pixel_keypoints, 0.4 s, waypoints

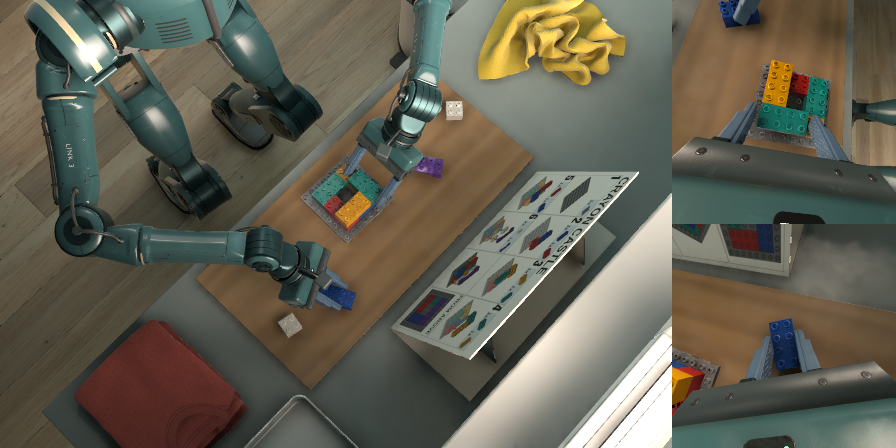R 1 129 1726, 59 42 69, -30 91 -30, 30. L 55 -74 1767, -44 67 60, -70 -67 24, 73. Base. Camera 1711, -2 -31 -95

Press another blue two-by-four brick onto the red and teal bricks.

R457534482502559482495590484 L567338478521389478549430480 B500500500
